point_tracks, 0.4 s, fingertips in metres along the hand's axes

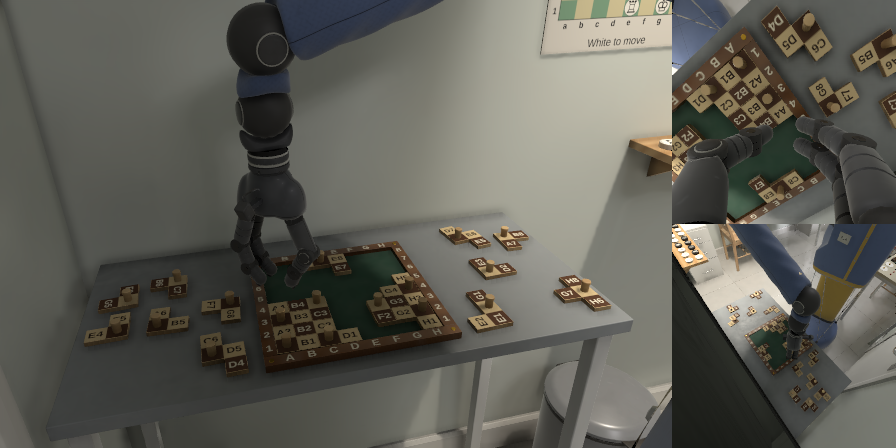R -94 77 834, 2 89 45, -89 -19 42, 28, tips 0 -26 176, 15 25 178, -15 24 178. Camera 514, -2 -89 -45
0: (271.3, 203.2, 0.780)
1: (289.5, 274.4, 0.824)
2: (264.5, 267.6, 0.844)
3 thumb: (0.000, -0.026, 0.176)
4 index: (0.015, 0.025, 0.178)
5 middle: (-0.015, 0.024, 0.178)

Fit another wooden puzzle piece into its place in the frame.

0: (221.1, 207.3, 0.790)
1: (241.4, 277.7, 0.833)
2: (218.5, 270.3, 0.855)
